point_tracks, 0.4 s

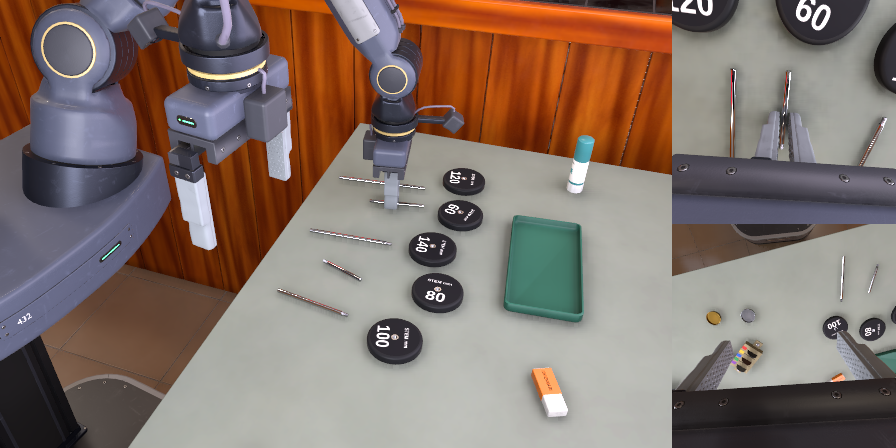R -85 -24 607, 2 79 61, 48 -54 69, 110. L 90 -42 1062, 2 79 61, -20 60 -77, 9. Camera 628, -2 -79 -61
0: (227.4, 75.6, 0.534)
1: (198.5, 236.0, 0.562)
2: (280.8, 163.1, 0.652)
10: (393.0, 131.7, 0.989)
11: (389.5, 202.4, 1.051)
12: (391.9, 192.0, 1.073)

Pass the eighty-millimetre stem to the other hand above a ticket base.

0: (226.5, 78.2, 0.535)
1: (199.3, 238.1, 0.565)
2: (281.0, 163.5, 0.653)
10: (393.0, 128.2, 0.985)
11: (389.9, 197.8, 1.050)
12: (391.6, 190.7, 1.066)
